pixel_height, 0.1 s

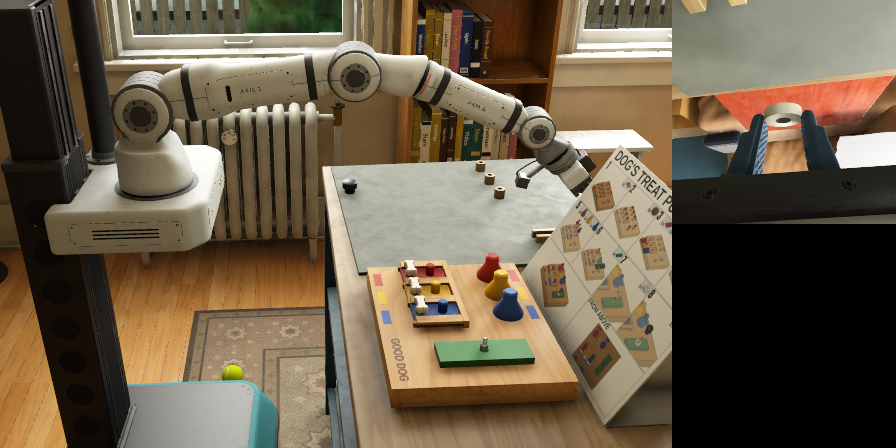R 539 677 1441, 67 74 2, -3 0 100, 29. Base. Camera 751, 0 45 89, 100 0 0

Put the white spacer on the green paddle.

R588190112500500501471 B500500500
